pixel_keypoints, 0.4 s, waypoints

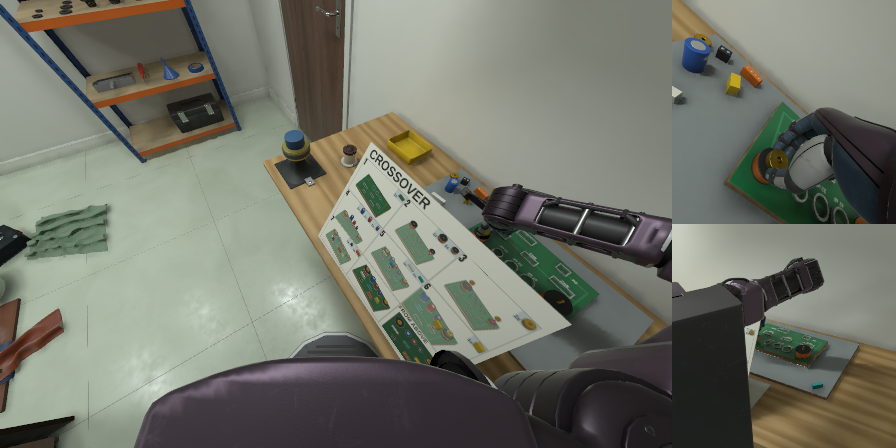R 392 16 591, 0 53 85, 88 -40 25, 20, tips 13 23 105, 20 55 106, 5 55 105, -8 36 47, -18 35 43. Base. Camera 573, 0 -54 -84

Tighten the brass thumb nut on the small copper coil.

R678465500643508507651507493t501512497i499491498m500495498r500500500l500499500 B500500500
